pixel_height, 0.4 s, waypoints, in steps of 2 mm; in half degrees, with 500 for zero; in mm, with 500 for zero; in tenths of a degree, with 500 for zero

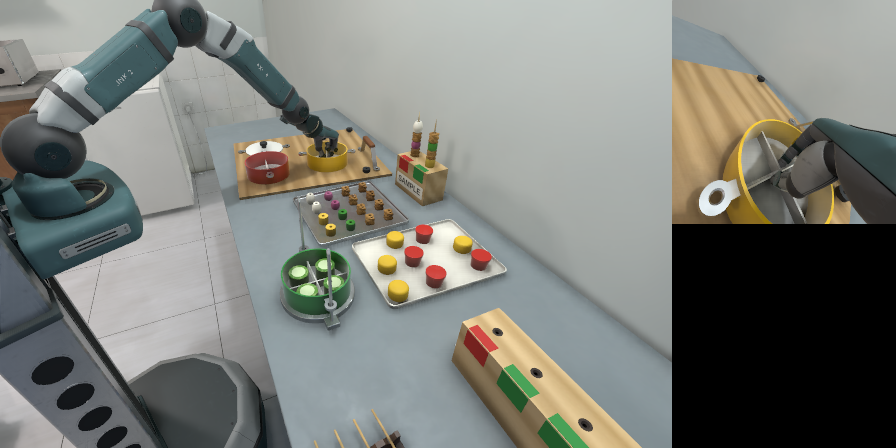R -42 501 1079, -1 99 13, 78 -7 62, 0, tips 13 37 124, 16 56 125, 7 45 63. Base. Camera 1382, -1 58 81, 100 2 0

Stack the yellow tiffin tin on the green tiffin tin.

R326157441509513507501t505512496i502488496m500500500 B500500500
